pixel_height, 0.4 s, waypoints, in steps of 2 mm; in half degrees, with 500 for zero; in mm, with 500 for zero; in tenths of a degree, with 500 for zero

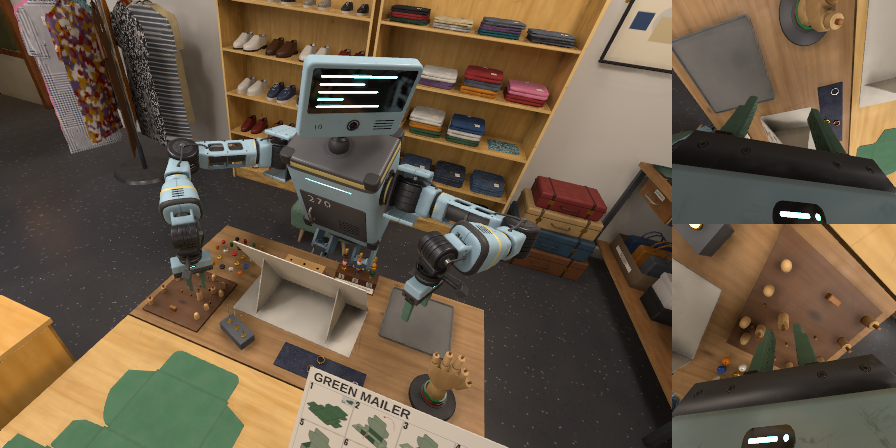R -370 842 724, 0 100 0, -89 0 -45, 26. L 281 688 560, 0 100 -1, -74 -1 -67, 71. Base. Camera 1703, 6 60 80, 100 -10 0

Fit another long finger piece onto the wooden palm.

R198292413500499500500 L414308507 B500500500
